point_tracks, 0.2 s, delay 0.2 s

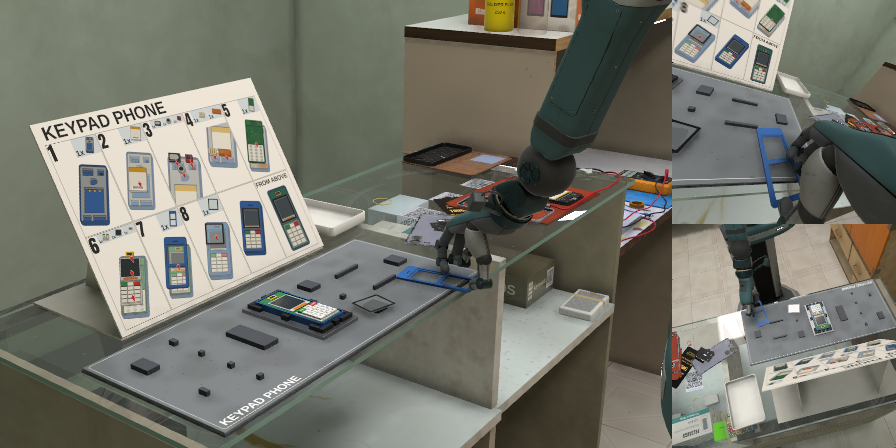R 170 86 1330, -25 94 22, -35 -30 89, 30, tips 0 14 107, 16 75 108, 6 43 69. Camera 534, -1 -94 -33
0: (474.7, 203.9, 1.305)
1: (459.2, 287.7, 1.308)
2: (443.3, 275.5, 1.353)
3: (0.000, 0.014, 0.107)
4: (0.016, 0.075, 0.108)
5: (0.006, 0.043, 0.069)

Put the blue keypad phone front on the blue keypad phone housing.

0: (469.7, 201.7, 1.313)
1: (452.4, 284.2, 1.320)
2: (438.3, 272.6, 1.361)
3: (0.017, 0.018, 0.106)
4: (0.016, 0.077, 0.107)
5: (0.006, 0.043, 0.074)
